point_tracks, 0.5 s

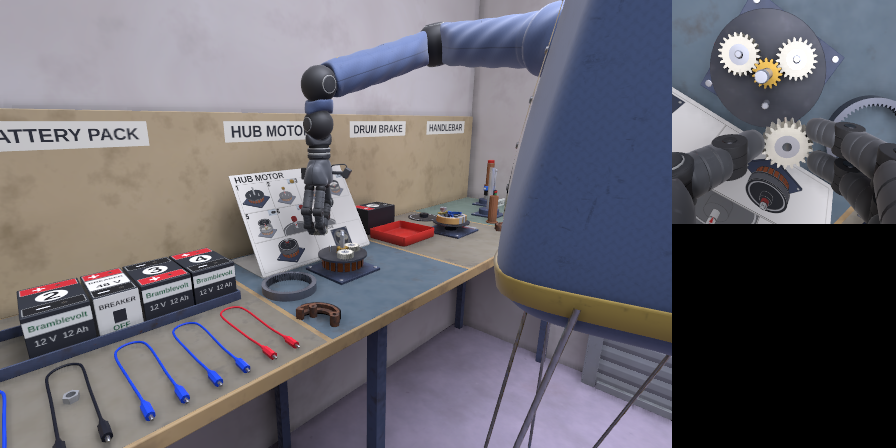R -42 1 989, 1 97 26, -29 25 -92, 35, tips 0 -28 176, 15 27 178, -15 31 178. Base. Camera 386, -2 -97 -25
0: (318.6, 179.4, 0.959)
1: (322.9, 220.8, 1.015)
2: (316.2, 225.8, 0.964)
3: (0.000, -0.028, 0.176)
4: (0.015, 0.027, 0.178)
5: (-0.015, 0.031, 0.178)
base: (0.000, 0.000, 0.000)

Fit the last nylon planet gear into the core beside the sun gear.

0: (328.5, 190.1, 0.987)
1: (332.7, 230.6, 1.034)
2: (325.6, 234.2, 1.000)
3: (0.000, -0.021, 0.174)
4: (0.015, 0.021, 0.176)
5: (-0.015, 0.026, 0.177)
